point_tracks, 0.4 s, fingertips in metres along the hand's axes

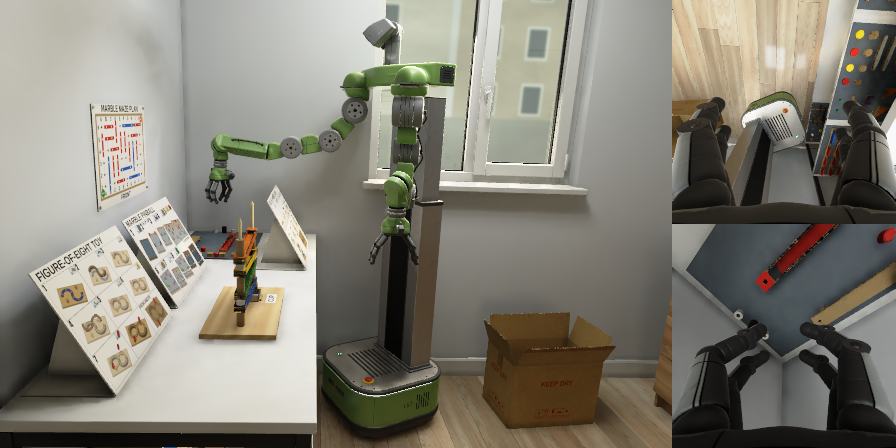R -533 -112 2235, -12 95 28, -57 16 -80, 36, tips 18 -26 147, 18 26 147, -18 26 147, -18 -26 147. L 194 120 1667, -4 98 22, -100 -2 -7, 126, tips 18 74 147, 18 -74 147, -18 -74 147, -18 74 147. Base. Camera 1350, 4 -97 -22
0: (218.9, 172.3, 2.202)
1: (222.2, 197.6, 2.258)
2: (212.7, 199.1, 2.213)
3 thumb: (0.018, -0.026, 0.147)
4 index: (0.018, 0.026, 0.147)
5 middle: (-0.018, 0.026, 0.147)
6 ring: (-0.018, -0.026, 0.147)
10: (394.7, 223.9, 1.640)
11: (371.0, 258.2, 1.661)
12: (413.7, 258.8, 1.672)
13 thumb: (0.018, 0.074, 0.147)
14 index: (0.018, -0.074, 0.147)
15 middle: (-0.018, -0.074, 0.147)
16 ring: (-0.018, 0.074, 0.147)
base: (0.000, 0.000, 0.000)

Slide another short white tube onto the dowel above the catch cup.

0: (220.6, 174.0, 2.210)
1: (223.9, 199.1, 2.266)
2: (214.3, 200.6, 2.222)
5 middle: (-0.018, 0.027, 0.147)
6 ring: (-0.018, -0.027, 0.147)
10: (394.6, 224.0, 1.640)
11: (371.0, 258.3, 1.661)
12: (413.7, 258.9, 1.672)
